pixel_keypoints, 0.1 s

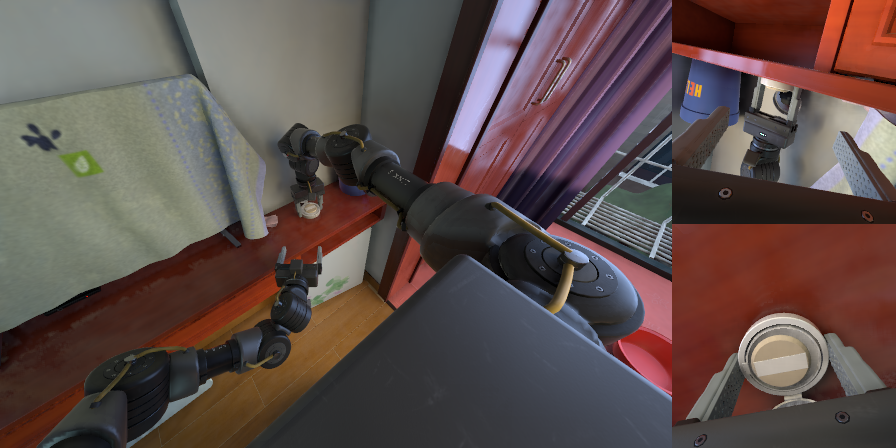R -100 -55 866, 0 68 73, -87 36 -33, 75. L -106 84 701, 0 -60 80, -100 0 0, 100. Camera 611, 0 -68 -73

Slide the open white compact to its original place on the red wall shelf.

R470440500483472498463483502 L460585500446539500484539500
